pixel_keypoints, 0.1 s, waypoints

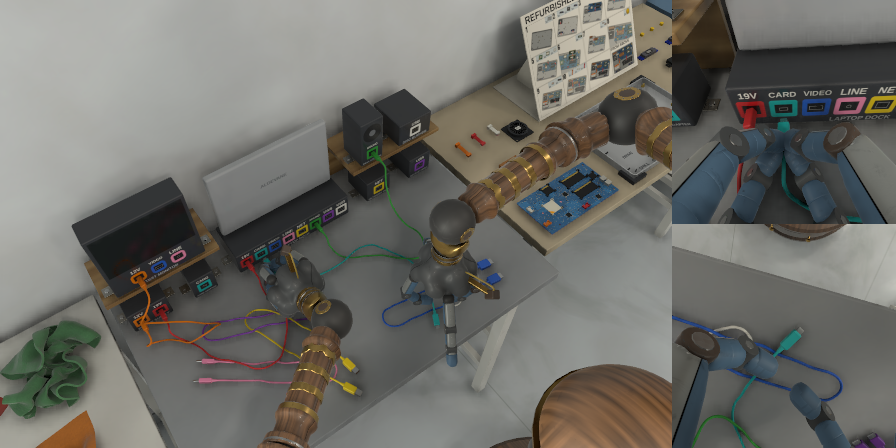R 222 168 1258, 5 61 79, -100 8 0, 24, tips 0 -21 163, 146 0 157, 0 22 162, -146 0 157. L -147 105 1366, -49 -29 82, 41 -91 -8, 3, tips 0 11 177, 9 0 177, 2 -12 178, -11 2 178. Base. Camera 1184, -5 -60 -80

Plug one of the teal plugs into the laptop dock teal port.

R606568500612612500589615500t500500500i500500500m500500500r499500500 L459593500438560500435569500t500486491i477500485m498525484r526498483 B500500500
